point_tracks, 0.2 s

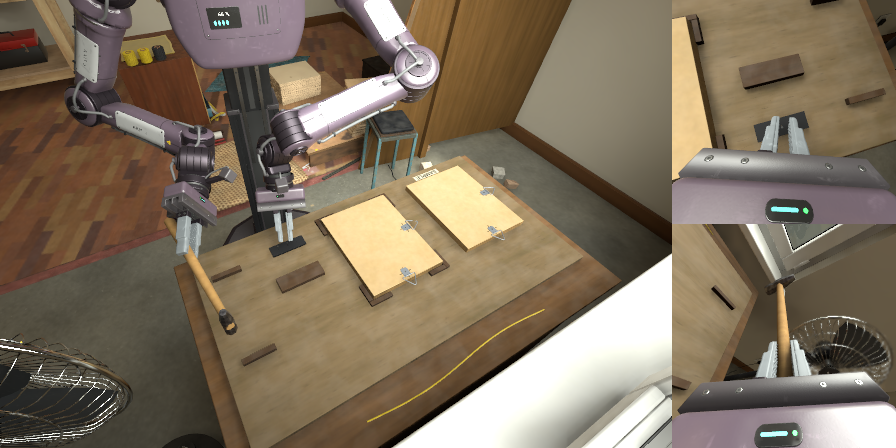R -281 51 646, 11 88 -45, -27 -41 -87, 18. L -124 29 835, 6 94 33, -99 10 -11, 13. Base. Camera 716, 2 -65 -76
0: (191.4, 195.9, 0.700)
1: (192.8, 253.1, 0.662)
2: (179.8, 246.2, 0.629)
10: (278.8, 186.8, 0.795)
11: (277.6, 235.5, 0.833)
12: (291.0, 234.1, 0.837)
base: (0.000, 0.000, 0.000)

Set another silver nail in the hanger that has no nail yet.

0: (191.3, 195.9, 0.701)
1: (191.7, 252.4, 0.659)
2: (180.7, 246.4, 0.631)
10: (279.2, 187.1, 0.795)
11: (277.9, 235.7, 0.834)
12: (291.3, 234.3, 0.837)
